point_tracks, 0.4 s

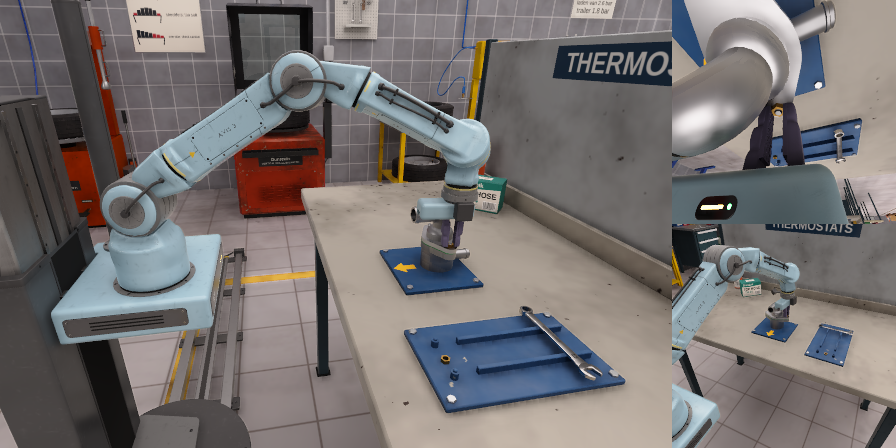R 242 33 805, 0 92 39, 100 -2 4, 12. Base. Camera 440, 0 -92 -39
0: (459.8, 182.9, 0.758)
1: (444.9, 239.1, 0.805)
2: (460.2, 238.8, 0.806)
base: (0.000, 0.000, 0.000)

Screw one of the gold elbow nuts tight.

0: (459.4, 183.7, 0.760)
1: (442.0, 239.7, 0.807)
2: (462.4, 239.5, 0.807)
